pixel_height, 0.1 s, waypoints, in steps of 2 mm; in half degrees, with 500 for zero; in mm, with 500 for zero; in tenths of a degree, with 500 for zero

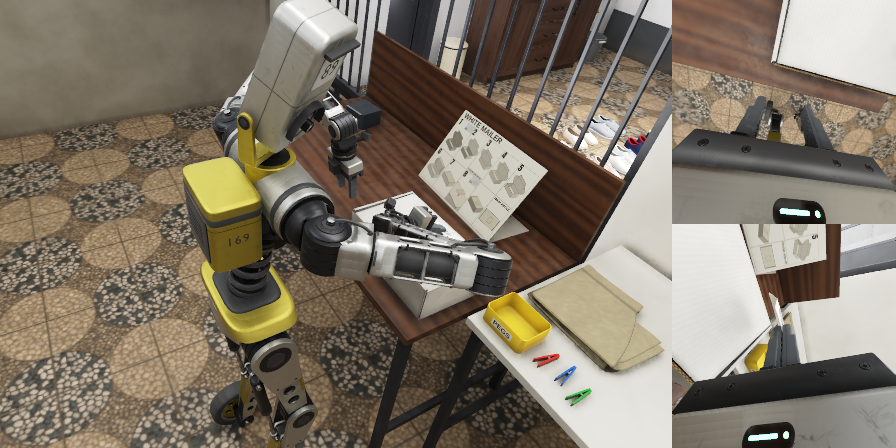R 336 794 941, 80 37 48, 32 -93 19, 0. L 97 802 1111, 15 98 9, 52 0 -86, 50. Base. Camera 1824, 5 64 76, 100 -8 0

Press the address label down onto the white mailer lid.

R432224510500501500500 L360186511500501500497
